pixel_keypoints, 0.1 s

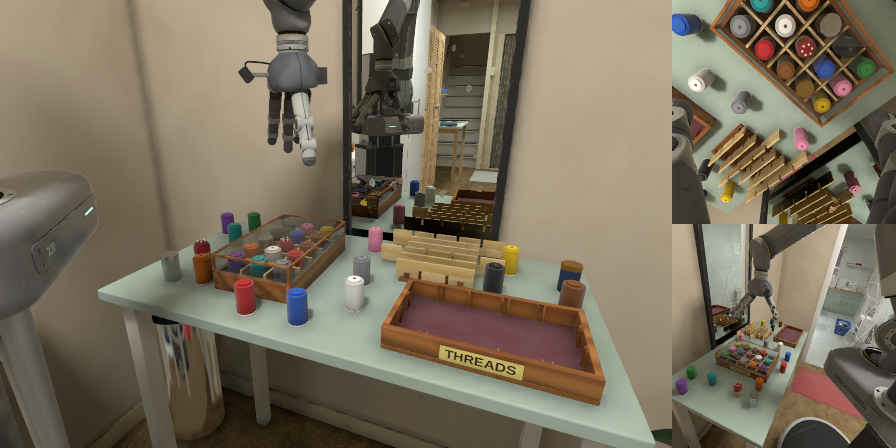R -78 -153 756, 1 95 32, -32 -30 90, 152, tips 0 -93 176, 30 118 163, 0 90 178, -30 118 163. Base. Camera 375, -1 -95 -32

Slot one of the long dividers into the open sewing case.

R459291500t500505500i500506495m500495500r500506495
